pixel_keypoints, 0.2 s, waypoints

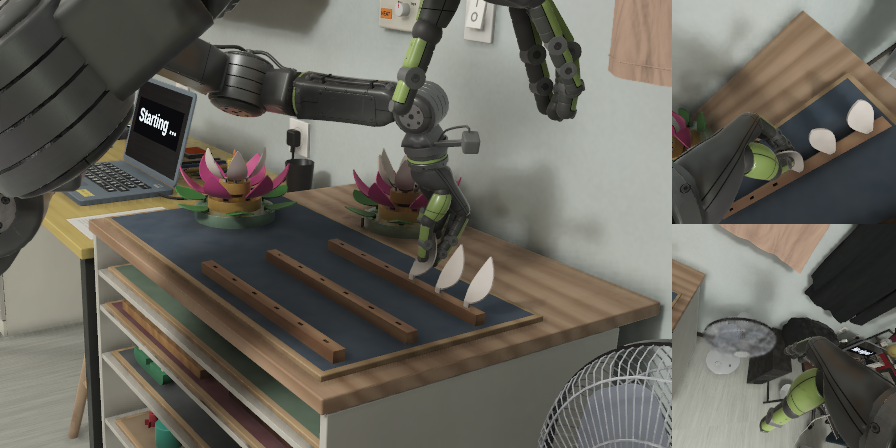R 108 -94 681, -3 96 29, 99 -2 17, 96, tips 15 -12 123, 21 106 124, 4 106 125, -13 107 122, -28 104 102. L 140 46 1342, -35 93 5, -75 -25 -62, 0, tips 15 -38 125, 23 -52 126, 7 -52 126, -10 -40 66, -22 -39 59. Base. Camera 493, 4 -95 -29

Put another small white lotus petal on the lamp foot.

R653104500566312501711315501 L619426500586535500595540500t501489496i499504498m499505497r500500495l502499495 B500500500
